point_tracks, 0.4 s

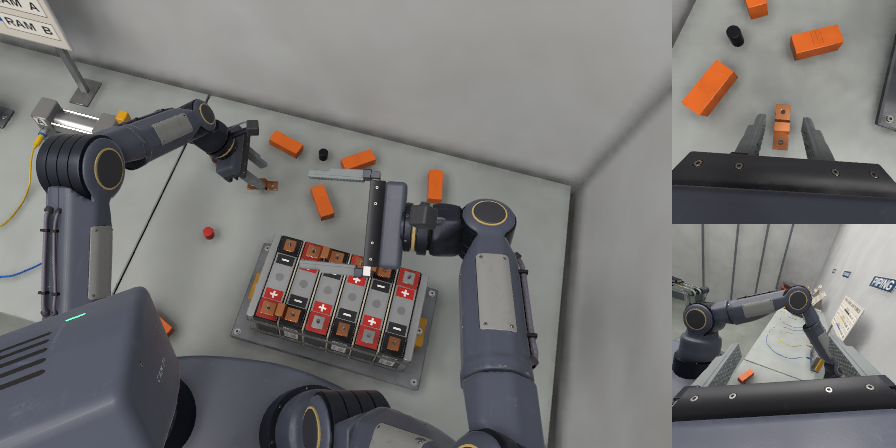R -30 -6 706, -99 -8 15, 9 -99 6, 110. L -173 -114 1204, 48 39 79, -2 90 -43, 44. Base. Camera 1099, 4 -43 -90
0: (402.8, 225.8, 0.689)
1: (308.2, 266.8, 0.703)
2: (317.4, 170.4, 0.710)
10: (225.4, 146.6, 1.110)
11: (257.9, 185.2, 1.190)
12: (260.3, 161.0, 1.218)
base: (0.000, 0.000, 0.000)

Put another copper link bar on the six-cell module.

0: (402.8, 225.8, 0.688)
1: (308.2, 266.9, 0.703)
2: (317.3, 170.4, 0.710)
10: (225.8, 151.5, 1.129)
11: (257.8, 189.2, 1.209)
12: (260.1, 165.2, 1.237)
base: (0.000, 0.000, 0.001)
